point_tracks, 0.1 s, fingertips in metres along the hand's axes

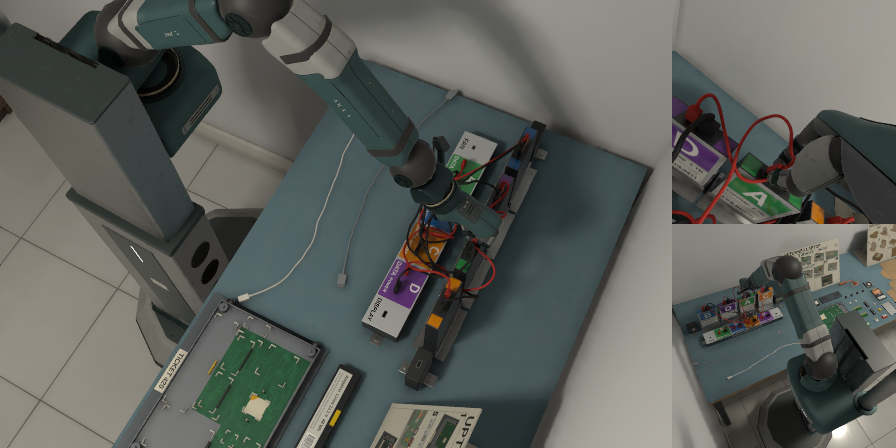R 252 24 1373, 13 42 90, 86 41 -31, 0, tips 15 37 124, 16 54 126, 6 45 63. Base. Camera 1431, -7 -44 -89
0: (478.8, 207.2, 1.265)
1: (470.8, 234.1, 1.376)
2: (481.1, 238.7, 1.370)
3 thumb: (0.015, 0.037, 0.124)
4 index: (0.016, 0.054, 0.126)
5 middle: (0.006, 0.045, 0.063)
base: (0.000, 0.000, 0.000)

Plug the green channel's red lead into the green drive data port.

0: (480.7, 201.9, 1.250)
1: (472.6, 229.5, 1.361)
2: (482.9, 234.1, 1.355)
3 thumb: (0.017, 0.056, 0.117)
4 index: (0.019, 0.034, 0.118)
